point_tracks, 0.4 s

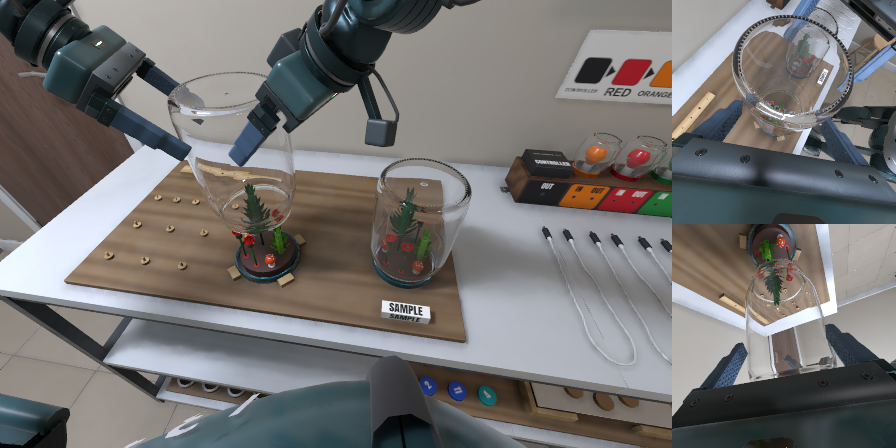R -82 -117 367, -61 30 74, -45 64 -63, 110. L -195 -130 378, 67 43 60, 17 70 -69, 110. Base. Head 10 45. Camera 1295, 0 -71 -70
0: (326.0, 63.5, 0.278)
1: (297.7, 110.1, 0.408)
2: (236.6, 155.4, 0.326)
10: (73.7, 51.5, 0.305)
11: (175.4, 149.9, 0.333)
12: (193.8, 103.0, 0.423)
base: (0.000, 0.000, 0.000)
head: (0.168, 0.778)

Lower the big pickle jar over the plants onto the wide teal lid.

0: (315.9, 65.1, 0.280)
1: (288.5, 109.1, 0.408)
2: (225.3, 153.4, 0.326)
10: (86.7, 55.8, 0.307)
11: (186.9, 152.2, 0.332)
12: (204.5, 104.9, 0.422)
